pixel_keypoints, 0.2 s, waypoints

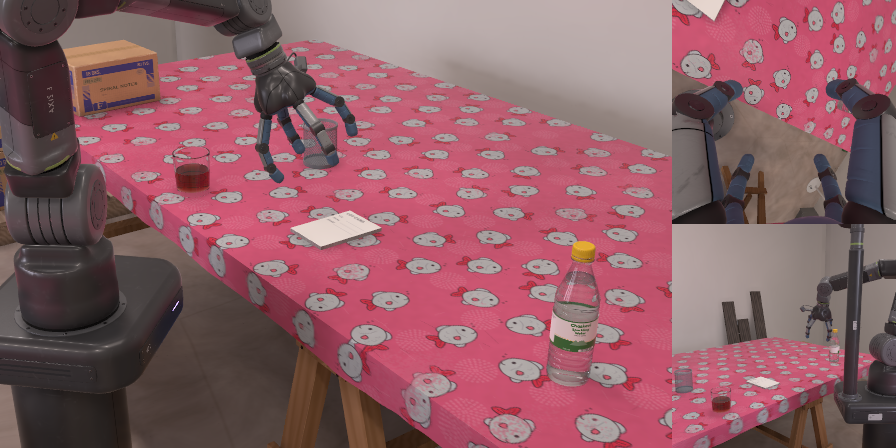R -35 -116 1462, 43 83 36, 39 19 -90, 124, tips 0 -70 147, 70 0 147, 0 70 147, -70 0 147. Camera 770, 1 -91 -41

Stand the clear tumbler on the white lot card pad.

R434281539450375528486378551t500505501i487500500m500487500r513500500
